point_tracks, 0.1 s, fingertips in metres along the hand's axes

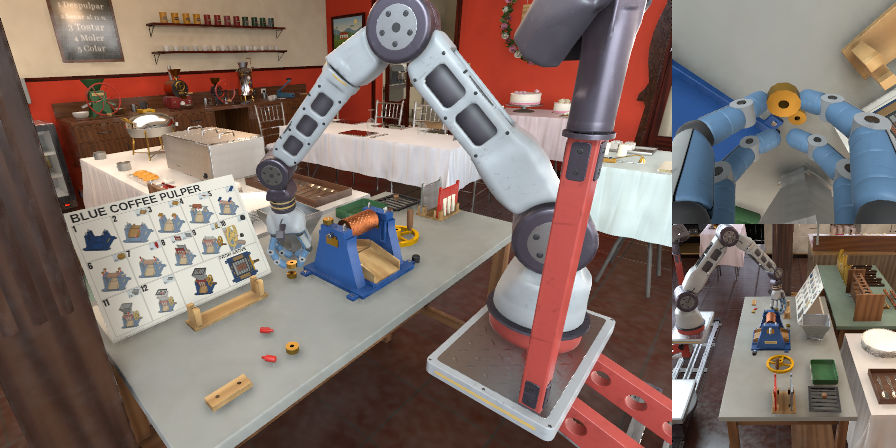R -111 87 1000, 7 84 54, -100 6 5, 22, tips 18 -19 147, 18 19 146, -18 9 144, -18 -11 144. Base. Camera 550, -3 -92 -38
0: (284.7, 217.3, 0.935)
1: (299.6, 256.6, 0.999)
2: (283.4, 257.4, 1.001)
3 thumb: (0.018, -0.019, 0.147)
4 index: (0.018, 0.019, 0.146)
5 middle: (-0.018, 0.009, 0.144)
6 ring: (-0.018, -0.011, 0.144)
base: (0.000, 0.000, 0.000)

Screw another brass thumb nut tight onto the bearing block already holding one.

0: (291.1, 203.1, 0.929)
1: (300.1, 244.5, 0.993)
2: (290.0, 246.5, 0.986)
3 thumb: (0.019, -0.009, 0.144)
4 index: (0.018, 0.006, 0.142)
5 middle: (-0.018, 0.005, 0.142)
6 ring: (-0.018, -0.007, 0.142)
